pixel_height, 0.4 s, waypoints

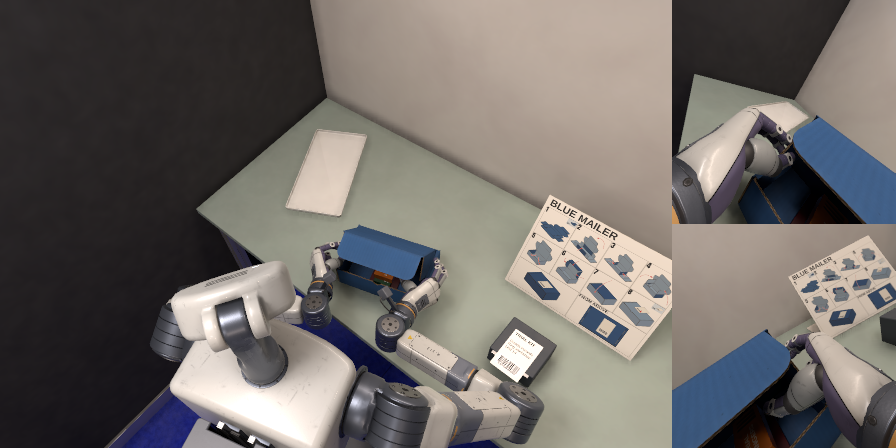R 71 1236 714, -5 40 92, 98 -17 13, 81, tips 15 -1 125, 24 96 125, 6 94 125, -10 41 64, -22 39 57. L -133 1232 792, 65 38 66, 65 17 -74, 0, tips 16 -37 124, 25 -54 126, 6 -50 125, -10 -43 56, -22 -41 51. Base. Camera 1352, -10 81 58, 99 12 0

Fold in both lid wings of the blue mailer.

R418272118500500500499t500500500i500499500m500500500r500499501l501500502 L342248116499501502501t498483494i495517493m500499501r500500500l501501501 B500500500
